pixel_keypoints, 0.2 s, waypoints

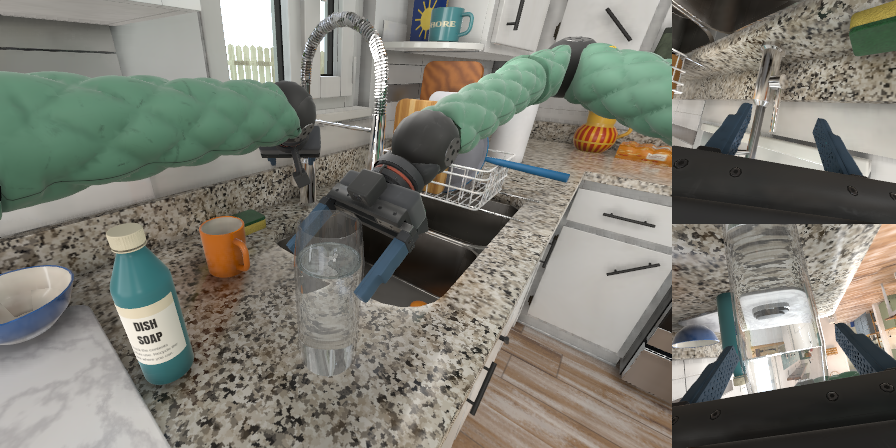R -9 47 357, -62 74 -25, 69 35 -64, 110. L -96 -142 666, -11 13 99, -99 3 -11, 70. Camera 365, 2 -89 -46

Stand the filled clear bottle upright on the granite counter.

R553447511462523511536594514 L453369500435403500476402500
